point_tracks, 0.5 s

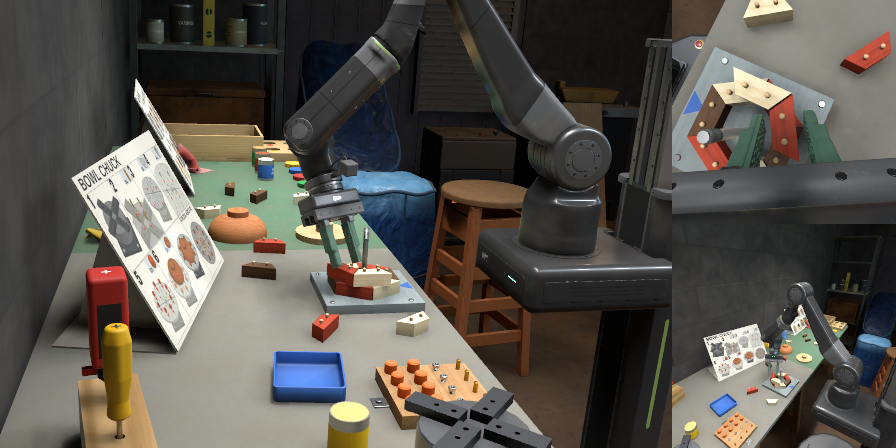R 18 62 1366, 28 95 -11, -76 15 -64, 37. Base. Camera 527, 5 -96 -28
0: (326.2, 193.8, 1.379)
1: (356.5, 254.6, 1.384)
2: (332.8, 260.2, 1.348)
base: (0.000, 0.000, 0.000)

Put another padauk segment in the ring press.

0: (335.2, 184.0, 1.309)
1: (353.2, 253.4, 1.303)
2: (320.4, 253.8, 1.292)
